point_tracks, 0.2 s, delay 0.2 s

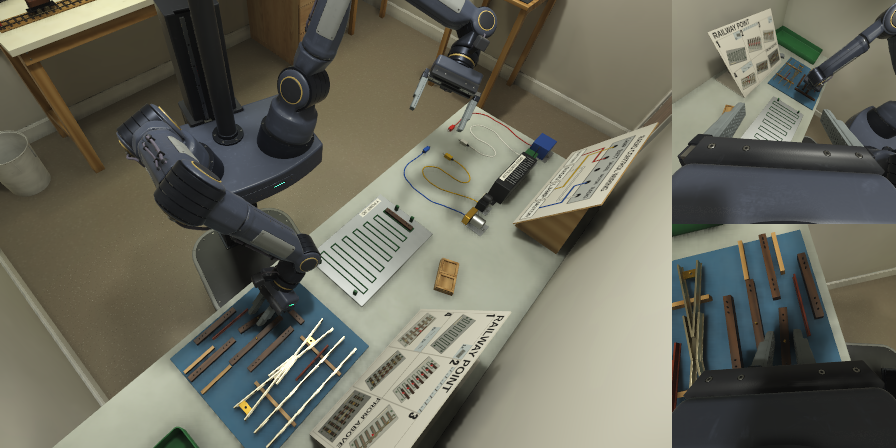R -197 230 1005, -54 74 41, -62 -68 39, 27. L 234 -249 916, -40 92 -1, -91 -40 -6, 110. Base. Camera 1015, 7 -55 -83
0: (280.0, 282.3, 0.956)
1: (262.0, 321.7, 0.996)
2: (251.9, 307.4, 1.014)
10: (457.7, 66.7, 0.917)
11: (411.3, 102.4, 0.912)
12: (462.2, 126.1, 0.919)
base: (0.000, 0.000, 0.000)

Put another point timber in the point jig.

0: (280.2, 283.4, 0.962)
1: (262.3, 322.5, 1.002)
2: (252.2, 308.3, 1.021)
10: (457.8, 66.7, 0.918)
11: (411.4, 102.4, 0.912)
12: (462.3, 126.1, 0.920)
